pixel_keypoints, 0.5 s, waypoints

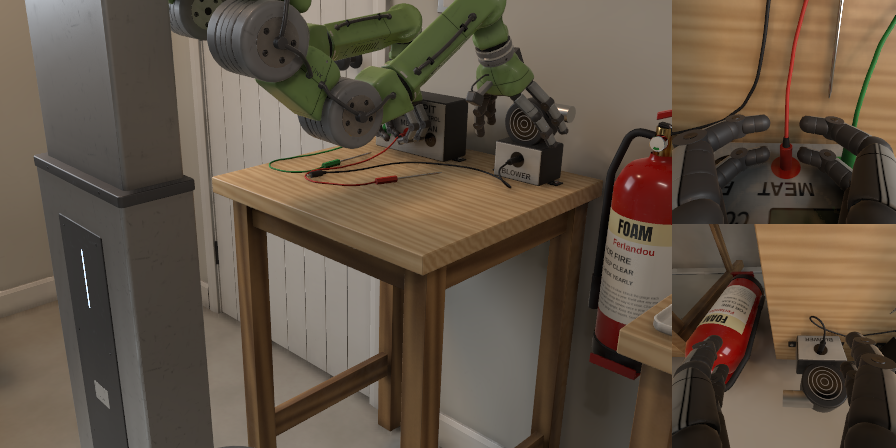R 325 -168 1311, 39 72 57, -67 -20 71, 126, tips 18 -74 147, 18 74 147, -18 74 147, -18 -74 147. L 142 -183 1656, 0 94 34, -68 -26 69, 27, tips 18 22 131, 18 -21 131, -18 -22 131, -18 22 131. Base. Camera 454, -1 -93 -36

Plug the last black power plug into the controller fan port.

R663273500t500500500i500500500m500500500r500501500 L556277483545356484565362484t500504500i500495500m500496500r500504500 B500500500
